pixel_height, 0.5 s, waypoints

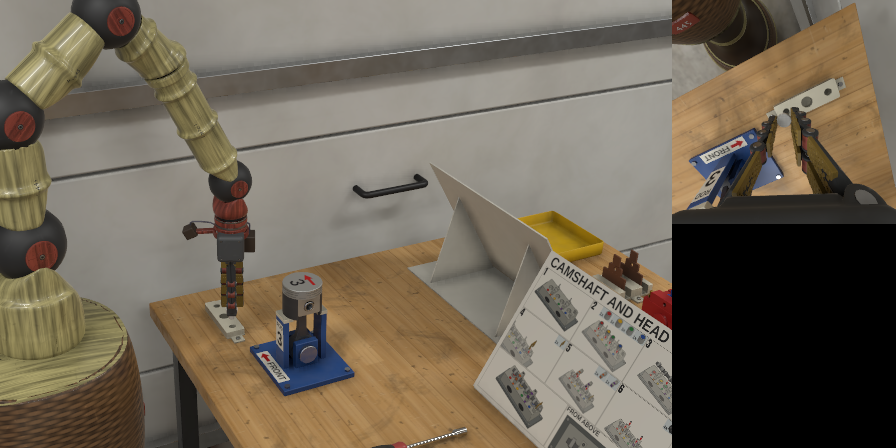R -188 1014 1705, -2 100 6, -7 -6 100, 22. Base. Camera 1092, 1 44 90, 100 -2 0

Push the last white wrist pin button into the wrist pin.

R238285151537547535490 B500500500
